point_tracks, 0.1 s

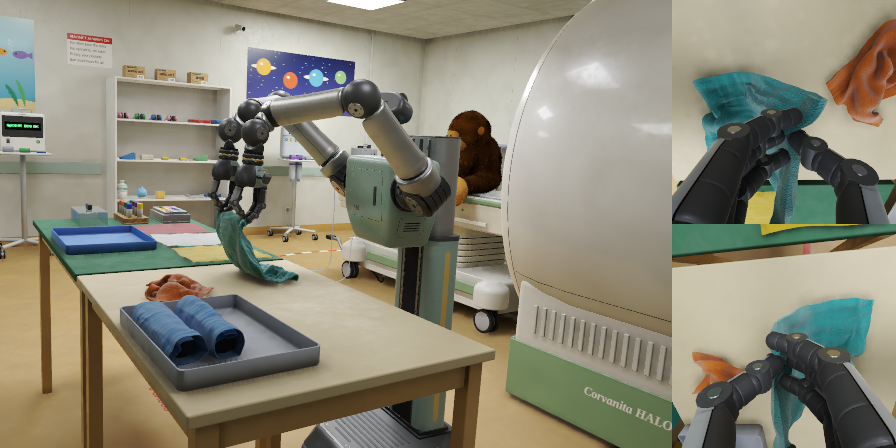R -340 -49 1791, -11 99 11, 84 3 55, 1, tips 0 -9 144, 23 -6 144, 0 9 148, -23 1 145. L -247 -20 1647, -11 99 12, -84 -3 -54, 2, tips 0 13 144, 23 6 143, 0 -7 147, -23 1 146. Base. Camera 1233, 5 -99 -15
0: (226.6, 167.4, 1.778)
1: (219.8, 206.7, 1.785)
2: (226.3, 207.0, 1.797)
3: (0.000, -0.009, 0.144)
4: (0.023, -0.006, 0.144)
5: (0.000, 0.009, 0.148)
6: (-0.023, 0.001, 0.145)
10: (250.6, 173.1, 1.633)
11: (243.0, 215.8, 1.641)
12: (250.4, 216.0, 1.653)
13: (0.000, 0.013, 0.144)
14: (0.023, 0.006, 0.143)
15: (0.000, -0.007, 0.147)
16: (-0.023, 0.001, 0.146)
base: (0.000, 0.000, 0.000)

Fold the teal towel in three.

0: (218.1, 174.1, 1.769)
1: (212.3, 213.6, 1.779)
2: (218.6, 213.7, 1.789)
3: (0.000, 0.003, 0.138)
4: (0.023, -0.007, 0.143)
5: (0.000, -0.003, 0.143)
6: (-0.023, -0.003, 0.144)
10: (241.8, 180.6, 1.621)
11: (236.0, 223.8, 1.630)
12: (242.7, 223.8, 1.641)
13: (0.000, 0.002, 0.139)
14: (0.023, 0.007, 0.143)
15: (0.000, 0.004, 0.143)
16: (-0.023, 0.007, 0.143)
